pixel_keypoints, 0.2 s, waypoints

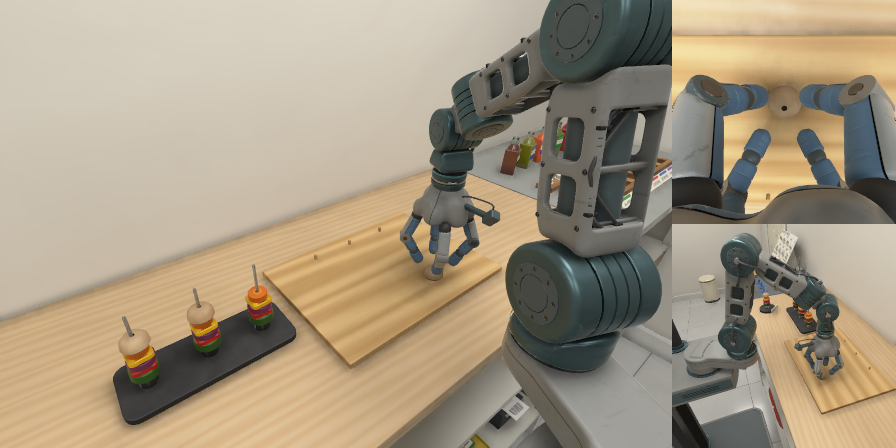R 201 65 766, 0 86 52, -99 -7 12, 47, tips 0 -33 157, 33 0 158, 0 33 157, -33 0 157. Base. Camera 516, -1 -86 -52

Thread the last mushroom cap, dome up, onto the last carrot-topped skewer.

R605475506614555506580551506t500499500i500500500m500501500r500500500 B500500500
